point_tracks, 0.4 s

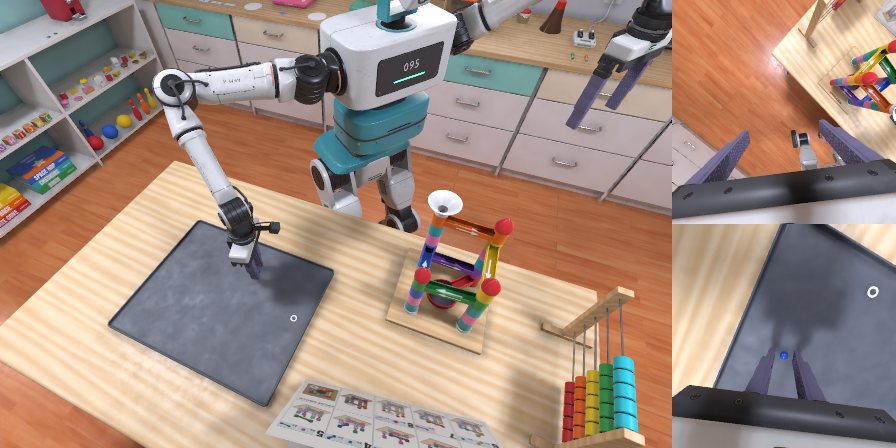R -233 133 1015, 2 62 79, -10 78 -61, 32. L 576 -249 772, 2 62 78, -86 40 -30, 128. Base. Camera 899, -2 -62 -78
0: (246.8, 245.2, 0.921)
1: (257.9, 260.8, 1.031)
2: (253.6, 276.2, 0.999)
10: (628.0, 57.7, 0.678)
11: (571.4, 121.7, 0.749)
12: (613.8, 101.4, 0.794)
base: (0.000, 0.000, 0.000)

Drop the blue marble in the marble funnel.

0: (247.4, 246.3, 0.925)
1: (257.0, 266.5, 1.026)
2: (255.4, 272.5, 1.013)
10: (628.0, 57.6, 0.678)
11: (571.4, 121.6, 0.750)
12: (613.8, 101.3, 0.794)
